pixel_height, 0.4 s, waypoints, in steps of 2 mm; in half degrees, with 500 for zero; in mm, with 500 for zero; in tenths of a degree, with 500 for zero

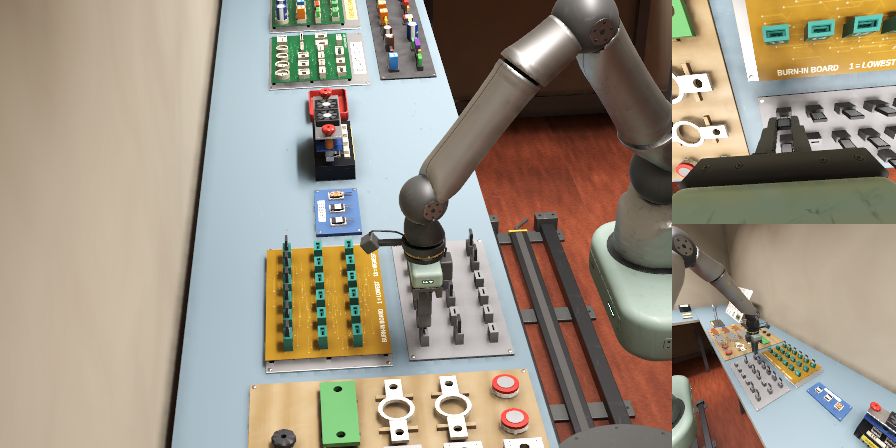R 102 1121 1490, 0 100 0, -5 0 100, 19. Base. Camera 1984, -2 53 85, 100 4 0

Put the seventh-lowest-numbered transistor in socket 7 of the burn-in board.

R413294452500500500481 B500500500
